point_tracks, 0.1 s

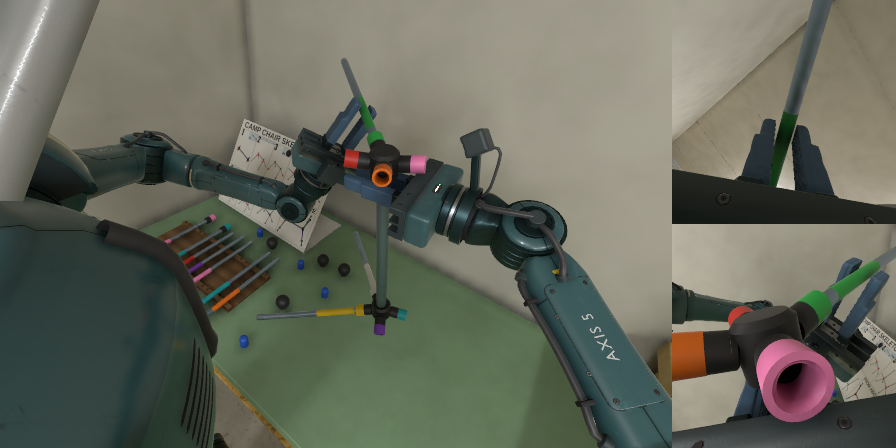R 31 -63 429, -82 -37 44, 57 -61 56, 18. L 37 -166 467, 53 -60 -59, -83 -26 -49, 17. Base. Camera 677, 8 -78 -61
0: (444.0, 206.9, 0.376)
1: (350.4, 183.8, 0.418)
2: (365.3, 168.9, 0.439)
10: (319.3, 168.3, 0.538)
11: (349.8, 105.3, 0.458)
12: (370.0, 116.2, 0.476)
base: (0.000, 0.000, 0.000)

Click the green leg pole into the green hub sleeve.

0: (444.1, 206.6, 0.376)
1: (354.0, 179.9, 0.423)
2: (361.9, 172.0, 0.434)
10: (319.3, 168.4, 0.538)
11: (354.7, 108.0, 0.462)
12: (365.5, 113.8, 0.472)
